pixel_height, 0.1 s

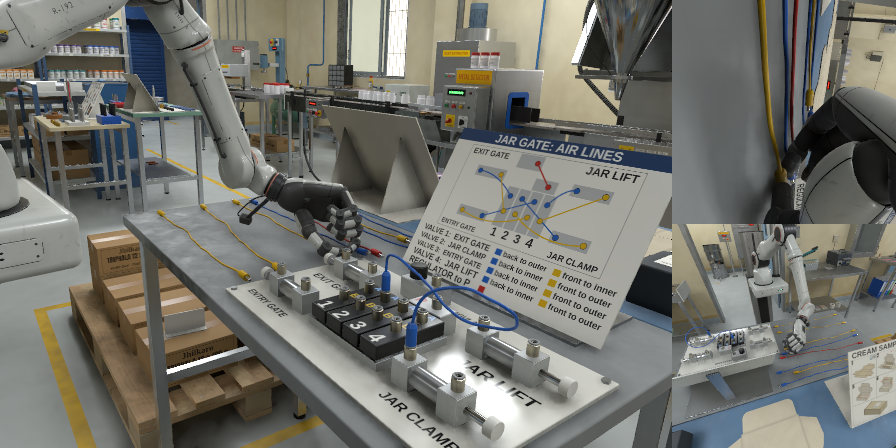R 31 383 1045, 51 57 -64, 79 0 62, 0, tips 24 51 154, 26 81 157, 9 62 105, -14 57 93, -30 55 84. Base. Camera 390, 1 29 96, 100 -2 0

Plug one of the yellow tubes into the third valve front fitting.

R345254004500500500501t503523488i505477486m500500495r500500496l501501496 B500500500
